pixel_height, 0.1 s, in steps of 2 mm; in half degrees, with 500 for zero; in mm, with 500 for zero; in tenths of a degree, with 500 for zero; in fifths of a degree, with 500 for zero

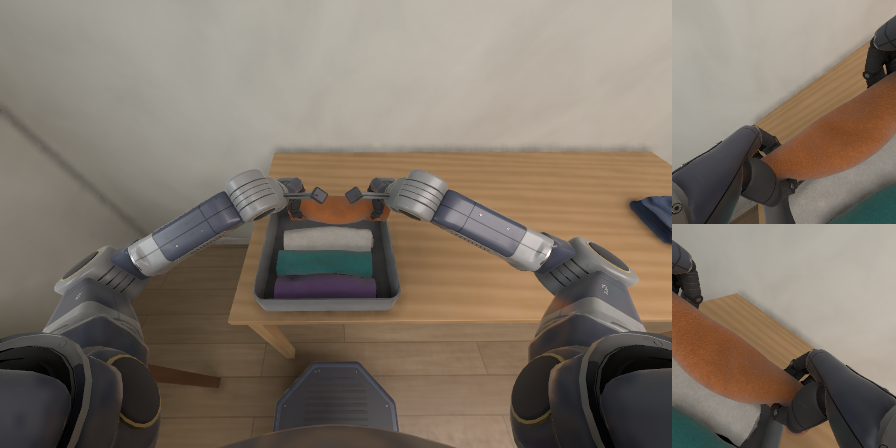R 100 447 402, -9 99 14, -3 -14 99, 25, tips 15 28 125, 21 67 126, 4 68 126, -13 63 122, -28 64 109. L -96 447 401, 9 99 14, -4 14 -99, 20, tips 16 -30 125, 21 -65 126, 4 -65 126, -12 -59 122, -28 -61 109. Base. Head 0 52. Camera 1425, 0 79 62, 100 0 0

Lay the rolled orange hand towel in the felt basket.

R372208489500500500498t501502499i500499499m500500500r500500500 L299208489500500500498t499499499i500501499m500500500r500500500l500499500 B502525496 E501500
